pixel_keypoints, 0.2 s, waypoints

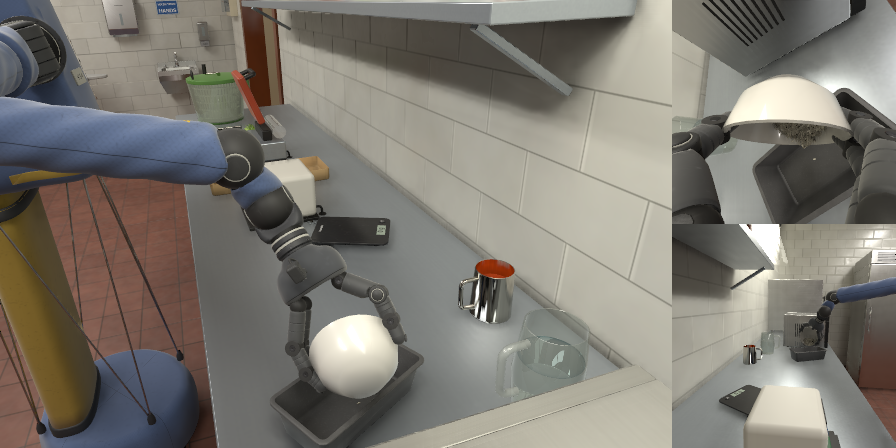R 31 192 715, 52 84 -18, -82 54 16, 114, tips 0 -66 177, 15 66 178, -15 74 178. Camera 639, -4 -90 -43

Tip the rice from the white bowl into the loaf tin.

R478585521552654512487718501t500521501i500478500m500480502
